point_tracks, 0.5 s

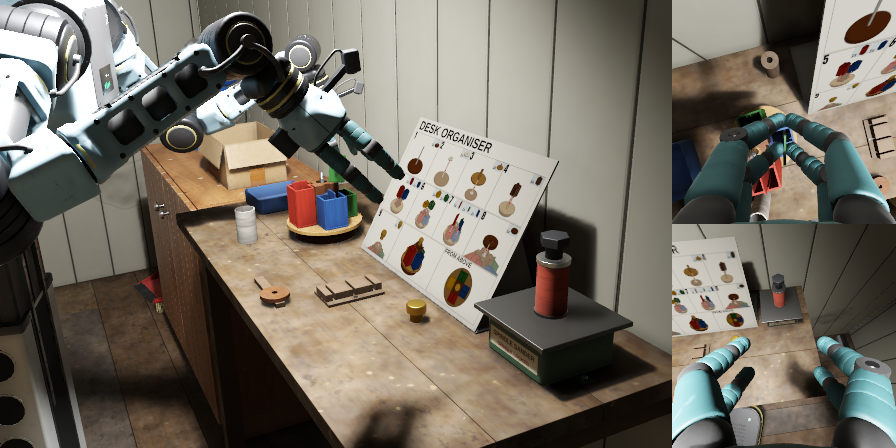R 42 -63 858, 69 58 43, 29 32 -90, 69, tips 19 -42 131, 19 43 131, -19 42 131, -19 -42 131. L 18 -154 1487, 38 85 35, 15 32 -94, 0, tips 18 8 131, 19 -5 131, -19 -7 132, -19 9 131. Base. Camera 567, -5 -94 -34
0: (299.5, 107.1, 0.806)
1: (358.0, 162.5, 0.898)
2: (382.5, 180.9, 0.818)
3: (0.019, -0.042, 0.131)
4: (0.019, 0.043, 0.131)
5: (-0.019, 0.042, 0.131)
6: (-0.019, -0.042, 0.131)
10: (321.4, 98.2, 1.444)
11: (344.2, 151.3, 1.478)
12: (342.7, 149.2, 1.496)
13: (0.018, 0.008, 0.131)
14: (0.019, -0.005, 0.131)
15: (-0.019, -0.007, 0.132)
16: (-0.019, 0.009, 0.131)
base: (0.000, 0.000, 0.000)

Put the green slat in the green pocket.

0: (299.7, 107.1, 0.806)
1: (358.1, 162.4, 0.898)
2: (382.7, 180.9, 0.818)
3: (0.019, -0.043, 0.131)
4: (0.019, 0.042, 0.131)
5: (-0.019, 0.043, 0.131)
6: (-0.019, -0.043, 0.131)
10: (330.1, 108.7, 1.515)
11: (349.8, 158.4, 1.560)
12: (345.6, 156.6, 1.577)
13: (0.018, 0.006, 0.130)
14: (0.019, 0.000, 0.129)
15: (-0.019, -0.001, 0.129)
16: (-0.019, 0.004, 0.129)
